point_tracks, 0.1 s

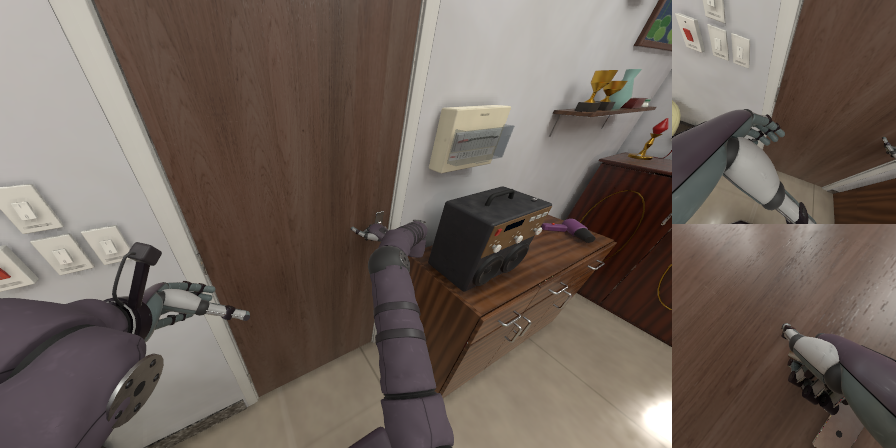R 115 77 1024, -53 34 78, -54 -84 1, 0, tips 60 114 87, 22 44 64, 5 38 54, -12 35 46, -28 39 56. L -207 145 411, 55 31 77, 79 10 -61, 114, tips 15 24 137, 21 -109 141, 4 -109 141, -13 -110 136, -28 -111 118. Camera 1568, 0 -85 -53
0: (377.9, 231.7, 0.930)
1: (361.4, 241.7, 1.024)
2: (359.0, 238.0, 1.024)
3: (0.060, 0.114, 0.087)
4: (0.022, 0.044, 0.064)
5: (0.005, 0.038, 0.054)
6: (-0.012, 0.035, 0.046)
7: (-0.028, 0.039, 0.056)
10: (143.0, 298.7, 0.318)
11: (242.2, 314.7, 0.371)
12: (206.3, 291.4, 0.452)
13: (0.015, 0.024, 0.137)
14: (0.021, -0.109, 0.141)
15: (0.004, -0.109, 0.141)
16: (-0.013, -0.110, 0.136)
17: (-0.028, -0.111, 0.118)

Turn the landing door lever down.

0: (379.6, 231.0, 0.926)
1: (362.3, 241.3, 1.017)
2: (360.0, 237.5, 1.018)
4: (0.023, 0.045, 0.062)
5: (0.005, 0.040, 0.053)
6: (-0.012, 0.037, 0.045)
10: (143.4, 298.6, 0.319)
11: (242.5, 314.6, 0.371)
12: (206.6, 291.2, 0.452)
